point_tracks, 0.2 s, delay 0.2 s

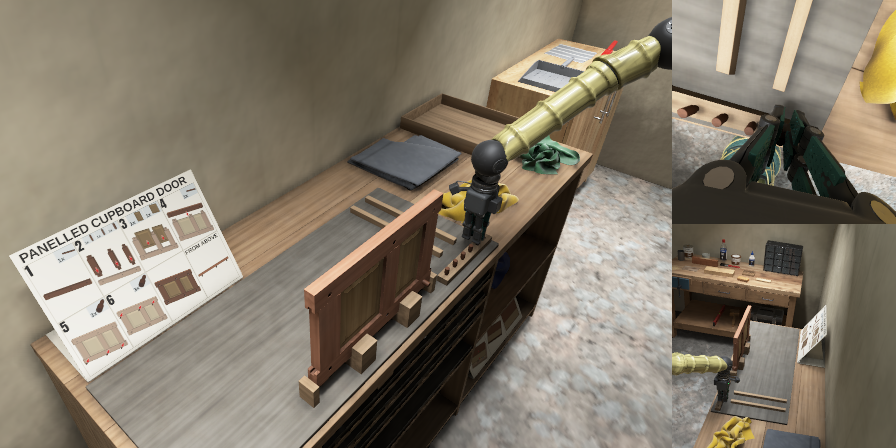R 369 25 1374, 0 79 61, 65 -46 60, 11. Base. Camera 918, 0 -79 -61
0: (480.9, 195.3, 1.301)
1: (470.2, 235.1, 1.365)
2: (475.8, 229.7, 1.383)
base: (0.000, 0.000, 0.000)

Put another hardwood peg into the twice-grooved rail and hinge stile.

0: (482.8, 186.5, 1.284)
1: (472.8, 226.3, 1.351)
2: (476.5, 222.8, 1.363)
